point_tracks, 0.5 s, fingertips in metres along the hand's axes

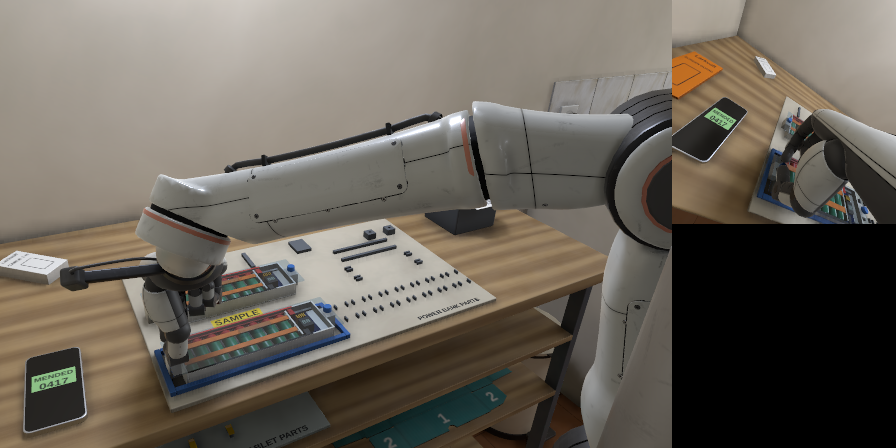R -226 171 733, -5 89 44, -39 -43 82, 0, tips 24 51 155, 26 80 157, 9 64 89, -14 61 79, -31 59 72. Base. Camera 1360, 4 -89 -45
0: (163.5, 273.0, 0.680)
1: (172.6, 351.5, 0.725)
2: (170.7, 342.5, 0.742)
3 thumb: (0.024, 0.051, 0.155)
4 index: (0.026, 0.080, 0.157)
5 middle: (0.009, 0.064, 0.089)
6 ring: (-0.014, 0.061, 0.079)
7 little: (-0.031, 0.059, 0.072)
base: (0.000, 0.000, 0.000)

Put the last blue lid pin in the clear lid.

0: (163.6, 275.0, 0.680)
1: (172.8, 353.4, 0.725)
2: (170.8, 344.3, 0.742)
3 thumb: (0.024, 0.060, 0.151)
4 index: (0.027, 0.073, 0.153)
6 ring: (-0.015, 0.061, 0.079)
7 little: (-0.030, 0.059, 0.073)
